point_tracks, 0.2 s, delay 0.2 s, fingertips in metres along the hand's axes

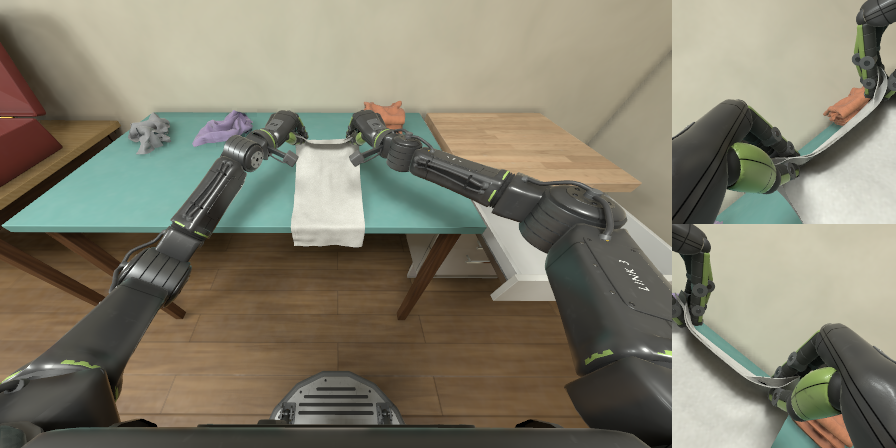R 45 -258 657, -31 -5 95, -28 -95 -14, 0, tips 16 38 125, 21 50 126, 4 49 126, -13 47 121, -28 90 109. L -99 -257 660, 31 -4 95, -29 95 13, 0, tips 15 -38 125, 23 -51 126, 4 -50 127, -12 -47 122, -28 -90 109. Base. Head 0 48. Camera 1249, 0 -67 -74
0: (368.9, 118.9, 0.543)
1: (351.1, 138.4, 0.659)
2: (349.3, 131.6, 0.656)
3 thumb: (0.016, 0.038, 0.125)
4 index: (0.021, 0.050, 0.126)
5 middle: (0.004, 0.049, 0.126)
6 ring: (-0.013, 0.047, 0.121)
7 little: (-0.028, 0.090, 0.109)
10: (279.2, 119.7, 0.546)
11: (300.5, 139.2, 0.662)
12: (302.2, 132.4, 0.659)
13 thumb: (0.015, -0.038, 0.125)
14 index: (0.023, -0.051, 0.126)
15 middle: (0.004, -0.050, 0.127)
16 ring: (-0.012, -0.047, 0.122)
17 little: (-0.028, -0.090, 0.109)
base: (0.000, 0.000, 0.000)
head: (0.001, 0.837)

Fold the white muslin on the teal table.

0: (368.9, 117.2, 0.549)
1: (351.3, 136.9, 0.664)
2: (349.5, 130.1, 0.662)
3 thumb: (0.017, 0.057, 0.118)
4 index: (0.020, 0.038, 0.120)
5 middle: (0.005, 0.042, 0.122)
10: (279.7, 117.8, 0.552)
11: (300.7, 137.5, 0.667)
12: (302.5, 130.7, 0.664)
13 thumb: (0.016, -0.060, 0.117)
14 index: (0.020, -0.038, 0.120)
15 middle: (0.005, -0.042, 0.122)
17 little: (-0.027, -0.090, 0.109)
